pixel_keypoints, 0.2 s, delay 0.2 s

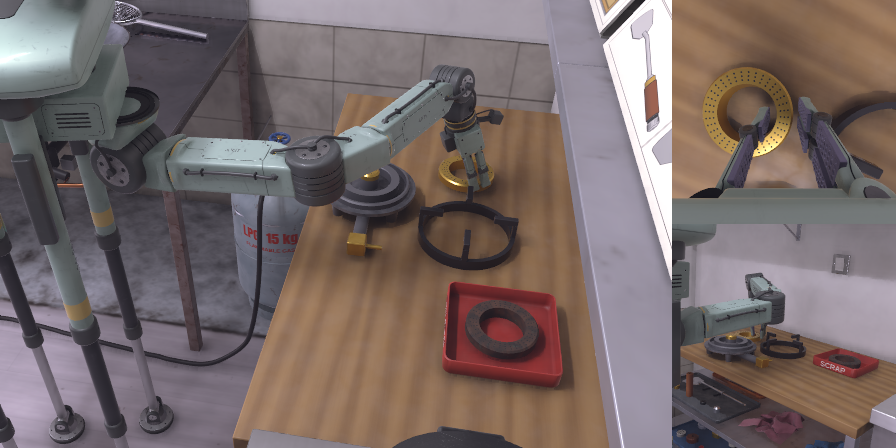R 303 -106 1520, 31 68 66, 24 62 -75, 36. Base. Camera 912, 2 -78 -63

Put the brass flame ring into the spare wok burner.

R625372507631424506641446506 B500500500
